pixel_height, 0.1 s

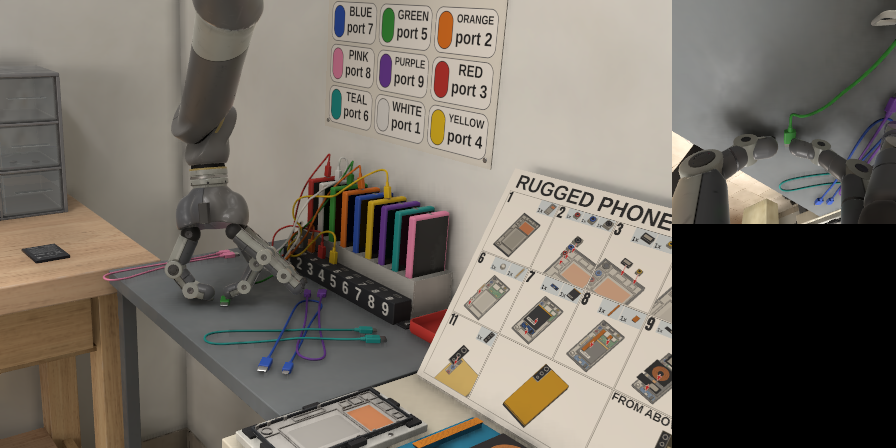R -165 461 1112, 12 97 -23, 99 -13 -2, 13, tips 0 -20 158, 30 125 157, 0 16 160, -30 125 157. Base. Camera 473, 1 29 96, 100 -4 0

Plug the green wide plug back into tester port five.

R219296012500500500501t500500500i500500500r500500500 B500500500
